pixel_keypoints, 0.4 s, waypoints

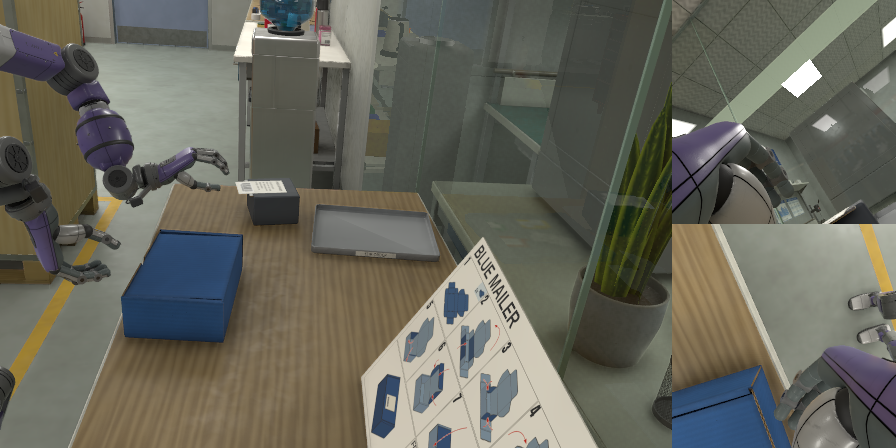R -375 55 999, 70 20 69, -40 90 15, 33, tips 15 23 125, 21 70 125, 4 71 125, -12 71 121. L -275 -107 1441, 84 35 42, -48 84 26, 30, tips 15 -25 125, 21 -69 125, 4 -69 126, -12 -70 122. Base. Camera 636, 8 -90 -42

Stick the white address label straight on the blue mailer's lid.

R195529500277529500266568499t500500500i500500500m500500500r500500500 L340414509384454508392432510t500499499i500501499m500499499 B500500500
